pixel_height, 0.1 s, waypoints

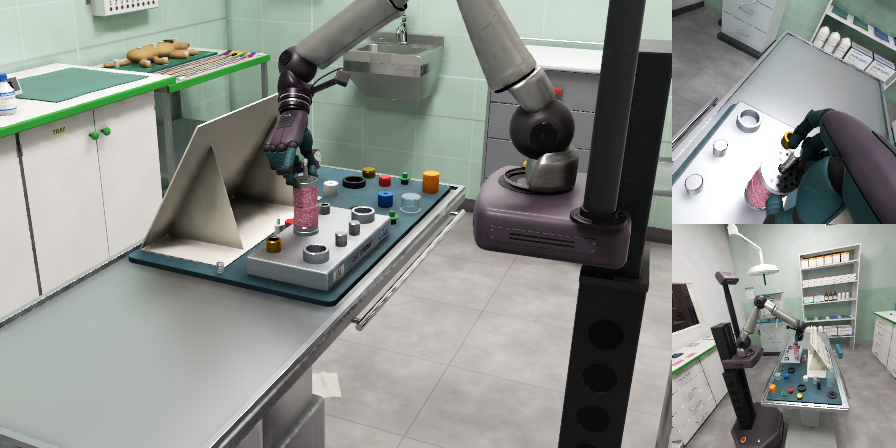R -56 482 1405, 24 96 -12, -41 -1 -91, 35, tips 15 12 111, 15 81 112, 6 44 71, -10 40 62, -21 40 56. Base. Camera 635, 0 37 93, 100 0 0

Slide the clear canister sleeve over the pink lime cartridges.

R304174167t500501500i500500500m500500502r500500503l500500502 B500500500
